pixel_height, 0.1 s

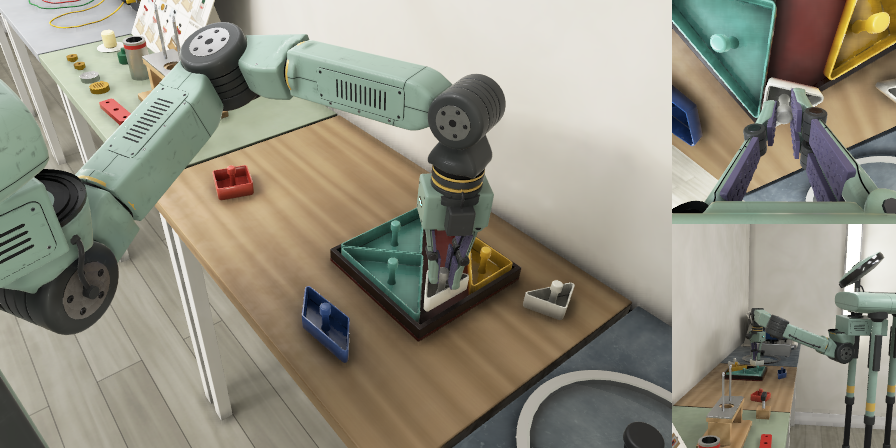R 146 547 586, 0 100 0, 100 0 5, 13. Base. Camera 635, -1 62 78, 100 1 0

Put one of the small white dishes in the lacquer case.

R442270085500499500487 B500500500
